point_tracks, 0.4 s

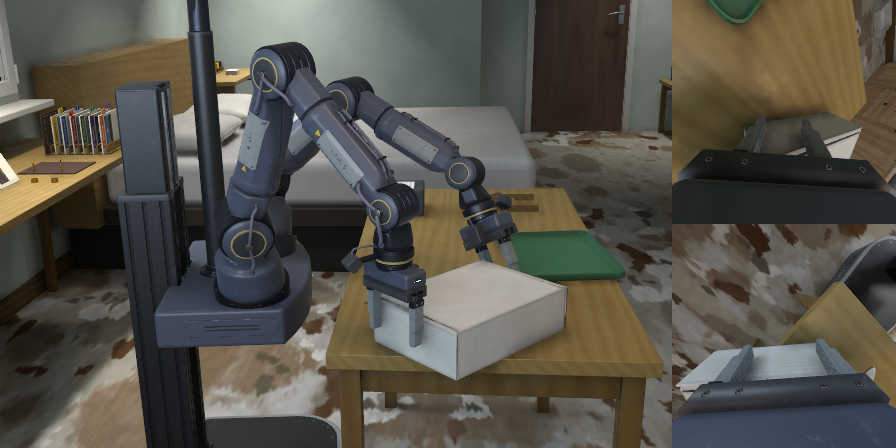R 103 184 1385, 4 95 30, -62 -21 75, 90. L 339 104 1599, 34 93 -12, 52 -29 -80, 50. Base. Camera 643, -4 -95 -30
0: (393.0, 264.1, 1.349)
1: (416.3, 338.9, 1.343)
2: (373.2, 319.2, 1.426)
10: (482.3, 219.1, 1.613)
11: (516.1, 270.6, 1.571)
12: (491.8, 278.9, 1.628)
base: (0.000, 0.000, 0.000)

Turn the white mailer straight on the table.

0: (396.4, 263.6, 1.355)
1: (419.7, 338.0, 1.349)
2: (376.6, 318.6, 1.432)
10: (479.9, 220.6, 1.608)
11: (513.8, 272.2, 1.566)
12: (489.5, 280.6, 1.622)
